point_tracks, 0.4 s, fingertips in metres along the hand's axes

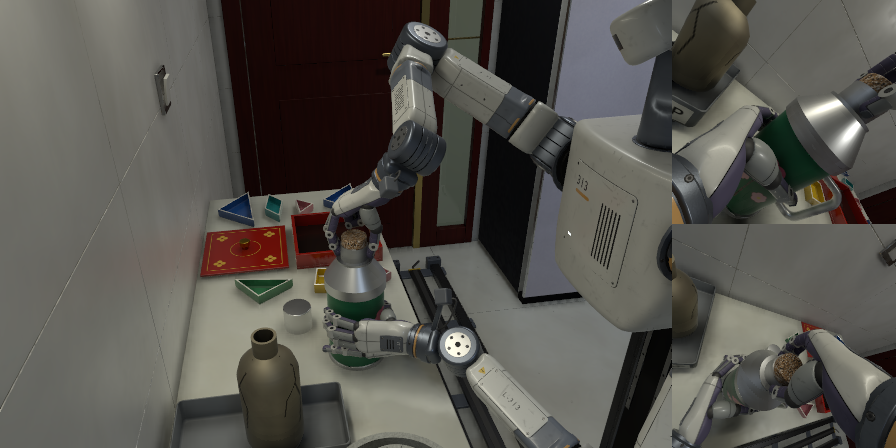R 34 45 982, 4 88 47, -94 -13 32, 42, tips 15 18 124, 23 76 125, 6 75 125, -10 41 57, -21 40 52. L 34 157 1038, -41 -35 84, 91 -23 35, 96, tips 0 17 118, 21 -99 123, 3 -99 124, -14 -98 120, -30 -124 85. Base. Camera 750, -4 -88 -48
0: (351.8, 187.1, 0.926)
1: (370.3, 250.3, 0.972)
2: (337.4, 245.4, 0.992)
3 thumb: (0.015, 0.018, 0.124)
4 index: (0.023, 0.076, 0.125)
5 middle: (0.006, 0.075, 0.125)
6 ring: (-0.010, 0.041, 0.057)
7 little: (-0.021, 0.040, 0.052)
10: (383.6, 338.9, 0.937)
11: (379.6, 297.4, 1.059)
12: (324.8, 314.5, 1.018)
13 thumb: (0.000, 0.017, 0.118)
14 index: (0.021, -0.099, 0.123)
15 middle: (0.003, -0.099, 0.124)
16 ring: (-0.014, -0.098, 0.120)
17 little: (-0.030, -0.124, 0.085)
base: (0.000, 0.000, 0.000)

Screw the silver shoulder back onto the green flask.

0: (351.4, 187.9, 0.926)
1: (357.9, 254.8, 0.964)
2: (348.7, 242.4, 1.003)
3 thumb: (0.020, 0.060, 0.109)
4 index: (0.021, 0.055, 0.120)
5 middle: (0.006, 0.056, 0.119)
6 ring: (-0.010, 0.043, 0.056)
7 little: (-0.021, 0.041, 0.051)
10: (383.5, 339.2, 0.937)
11: (377.1, 298.3, 1.057)
12: (327.1, 314.3, 1.020)
13 thumb: (-0.004, -0.009, 0.122)
14 index: (0.020, -0.078, 0.124)
15 middle: (0.004, -0.078, 0.123)
16 ring: (-0.013, -0.078, 0.120)
17 little: (-0.031, -0.125, 0.083)
